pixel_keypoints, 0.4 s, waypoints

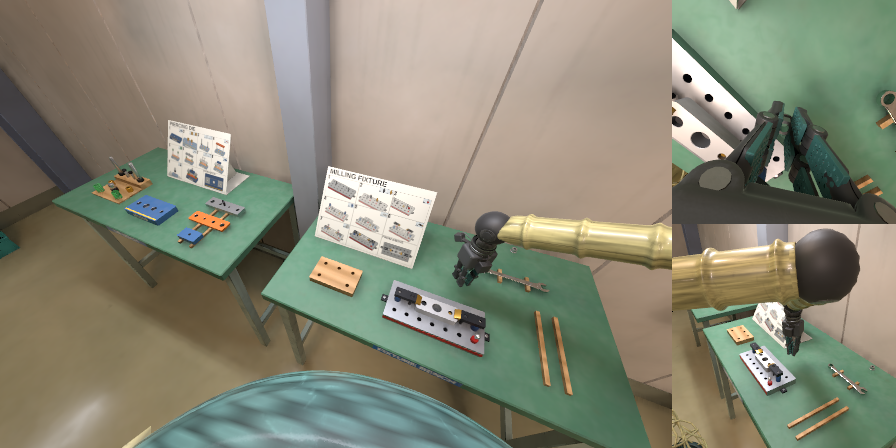R 412 173 811, 0 71 71, 99 -10 10, 12. Base. Camera 1643, 0 -71 -70

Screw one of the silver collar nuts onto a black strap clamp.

R649574383629611391635607396 B500500500
